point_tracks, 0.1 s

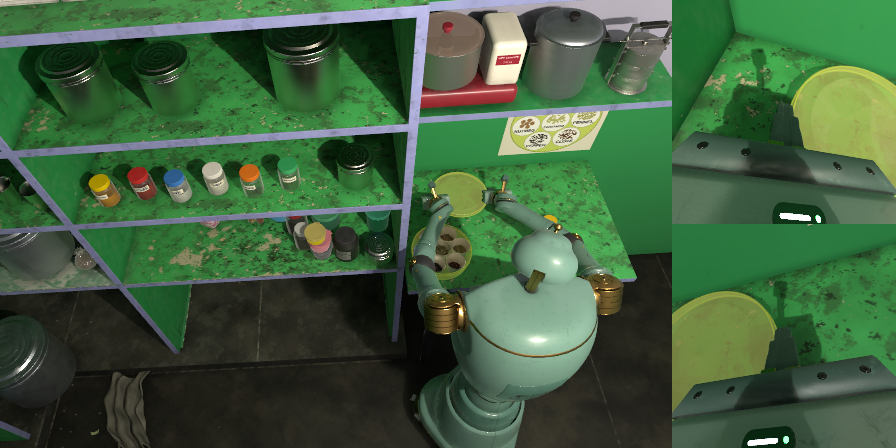R 653 -142 2199, -2 -30 95, 100 -7 -1, 0. L 399 -119 2198, -4 -30 95, 100 -10 2, 0. Base. Camera 1800, -6 -57 -82
0: (497.7, 196.7, 2.085)
1: (486.4, 189.6, 2.199)
2: (491.1, 189.3, 2.199)
10: (435.5, 202.5, 2.084)
11: (431.4, 194.8, 2.198)
12: (426.7, 195.3, 2.198)
base: (0.000, 0.000, 0.000)

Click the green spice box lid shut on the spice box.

0: (498.9, 191.7, 2.047)
1: (486.6, 184.9, 2.161)
2: (491.4, 184.6, 2.162)
10: (438.3, 198.0, 2.045)
11: (434.2, 190.4, 2.160)
12: (429.4, 190.9, 2.159)
